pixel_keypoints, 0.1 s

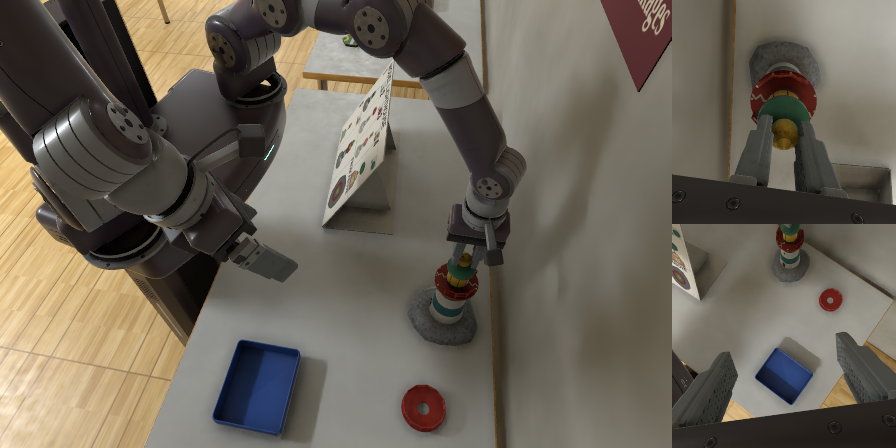R -90 20 517, 44 36 82, 56 61 -56, 94. L 244 63 804, 2 62 79, -98 -16 15, 24. Base. Camera 917, -3 -62 -78

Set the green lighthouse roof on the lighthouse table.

R355464500 L643488500619551493636544506 B500500500
